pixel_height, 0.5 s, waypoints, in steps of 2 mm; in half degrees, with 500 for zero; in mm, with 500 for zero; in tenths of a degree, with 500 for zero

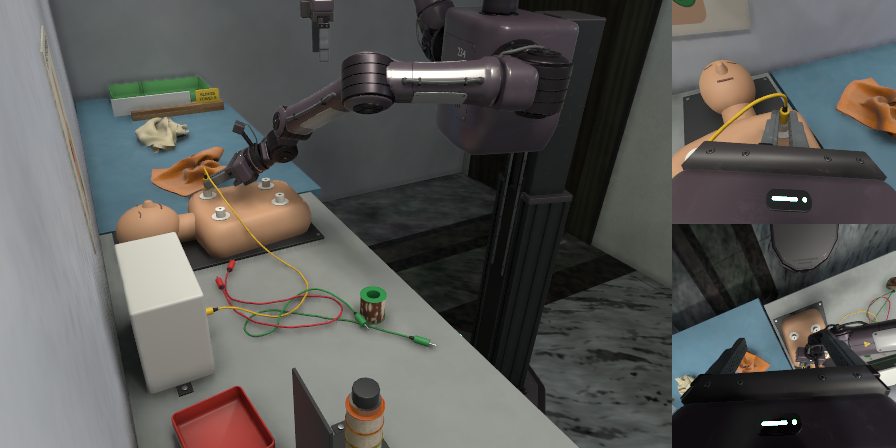R -37 231 1259, 0 100 0, 17 0 -98, 110. L -307 521 1142, -88 48 5, 6 0 100, 13. Base. Camera 1448, 0 49 87, 100 -1 0

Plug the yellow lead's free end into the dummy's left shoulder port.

R318051608500500500500 L209182462499500497487 B500500500
